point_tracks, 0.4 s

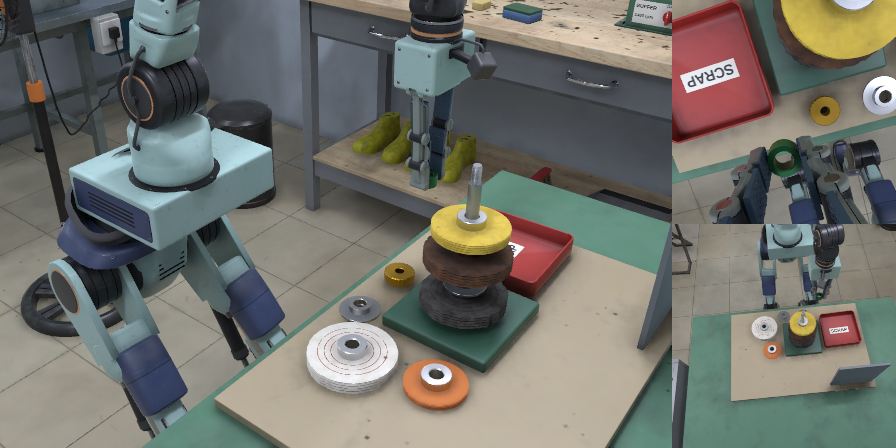R 124 -75 1000, 1 85 52, -63 41 -66, 27. Base. Camera 630, 0 -85 -53
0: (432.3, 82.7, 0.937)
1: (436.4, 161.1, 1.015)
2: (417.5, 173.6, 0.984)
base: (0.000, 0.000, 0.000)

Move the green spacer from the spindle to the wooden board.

0: (421.6, 142.9, 1.001)
1: (421.3, 215.9, 1.071)
2: (413.5, 221.6, 1.058)
